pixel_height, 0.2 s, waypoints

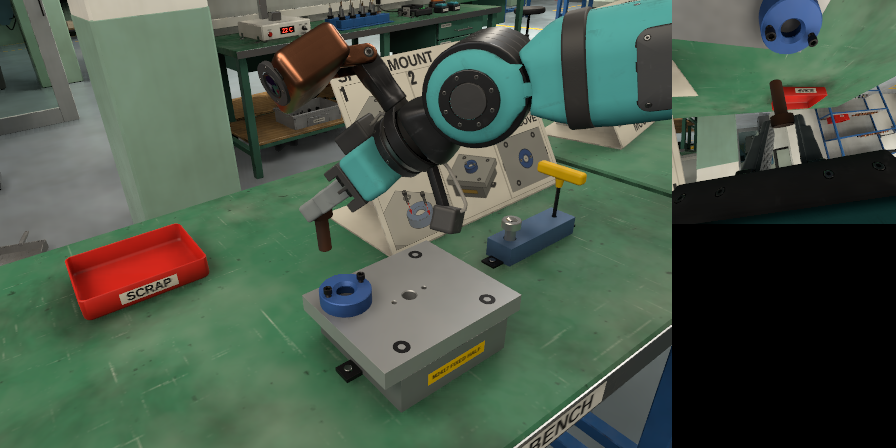R -34 250 505, -67 63 39, -50 0 -87, 27. Camera 422, -3 48 88, 100 7 0

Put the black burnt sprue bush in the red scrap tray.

R268202163498499497474
